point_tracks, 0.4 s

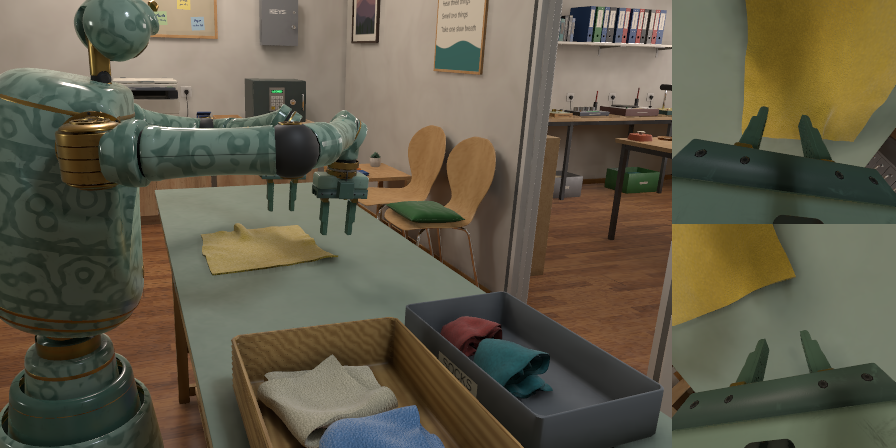R 0 10 1306, -9 96 28, 95 0 32, 45. L -139 -45 1527, -7 96 26, -95 2 -30, 43. Base. Camera 469, 2 -96 -28
0: (340.4, 173.5, 1.272)
1: (320.8, 227.8, 1.295)
2: (349.3, 227.7, 1.316)
10: (282.1, 158.1, 1.496)
11: (267.7, 205.2, 1.517)
12: (292.3, 205.0, 1.537)
base: (0.000, 0.000, 0.000)

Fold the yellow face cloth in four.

0: (337.3, 178.0, 1.343)
1: (318.8, 229.4, 1.365)
2: (345.7, 229.2, 1.387)
10: (298.2, 159.0, 1.572)
11: (283.9, 203.7, 1.593)
12: (306.8, 203.6, 1.614)
